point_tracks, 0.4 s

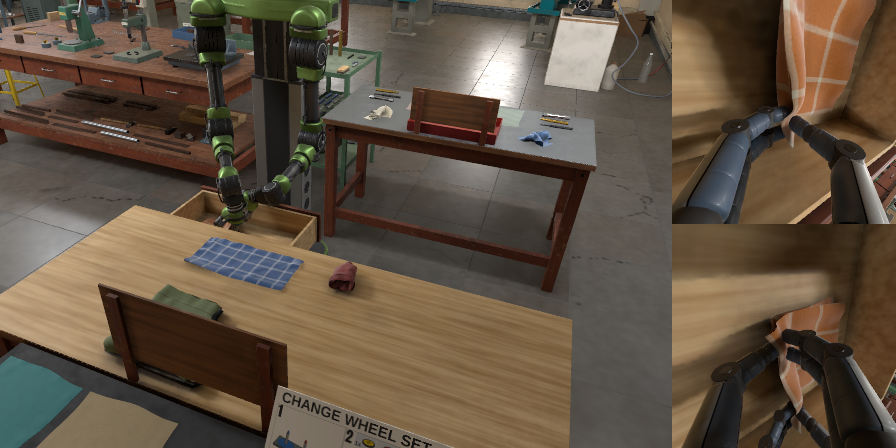R -454 37 2066, -52 60 61, -77 -64 -4, 0, tips 0 -8 145, 12 6 146, -12 7 146. L -410 -24 2164, -50 61 61, -78 -62 -2, 0, tips 0 14 144, 12 -1 146, -12 0 145. Base. Camera 1832, 3 -85 -53
0: (232.9, 213.9, 1.993)
1: (222.7, 233.8, 2.066)
2: (218.8, 230.6, 2.065)
3: (0.000, -0.008, 0.145)
4: (0.012, 0.006, 0.146)
5: (-0.012, 0.007, 0.146)
10: (247.9, 198.6, 2.091)
11: (234.5, 215.7, 2.164)
12: (238.3, 218.7, 2.165)
13: (0.000, 0.014, 0.144)
14: (0.012, -0.001, 0.146)
15: (-0.012, 0.000, 0.145)
base: (0.000, 0.000, 0.000)

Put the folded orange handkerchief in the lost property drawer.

0: (234.4, 218.5, 2.001)
1: (224.3, 238.4, 2.075)
2: (220.4, 235.2, 2.074)
3: (0.000, 0.021, 0.127)
4: (0.012, -0.016, 0.135)
5: (-0.012, -0.015, 0.134)
10: (249.6, 203.3, 2.101)
11: (236.2, 220.1, 2.174)
12: (239.9, 223.1, 2.175)
13: (0.000, -0.011, 0.130)
14: (0.012, 0.020, 0.134)
15: (-0.012, 0.018, 0.134)
